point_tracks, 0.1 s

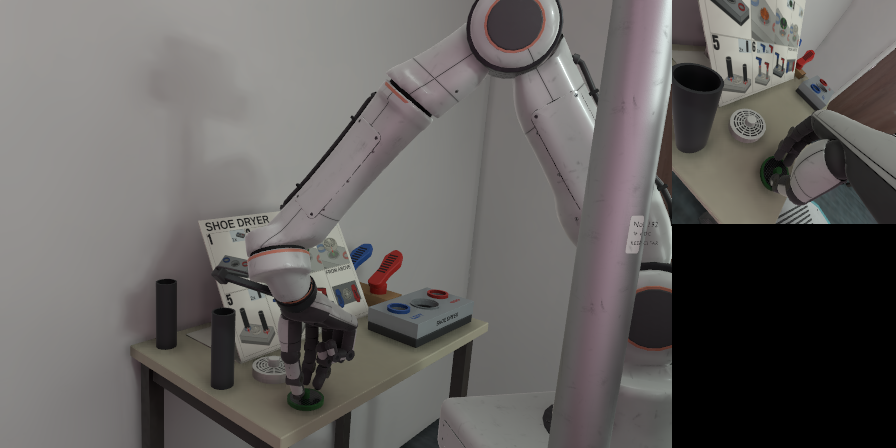R -53 273 918, -5 98 18, 46 -14 88, 24, tips 22 44 177, 33 89 178, 9 89 178, -14 57 94, -30 56 84. Camera 481, 6 -98 -19
0: (307.4, 314.7, 0.895)
1: (297.8, 385.6, 0.898)
2: (310.7, 375.4, 0.937)
3: (0.022, 0.044, 0.177)
4: (0.033, 0.089, 0.178)
5: (0.009, 0.089, 0.178)
6: (-0.014, 0.057, 0.094)
7: (-0.030, 0.056, 0.084)

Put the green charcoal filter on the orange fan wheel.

0: (307.3, 317.9, 0.896)
1: (297.6, 388.8, 0.899)
2: (310.6, 378.4, 0.938)
5: (0.009, 0.090, 0.178)
6: (-0.014, 0.057, 0.093)
7: (-0.030, 0.055, 0.084)
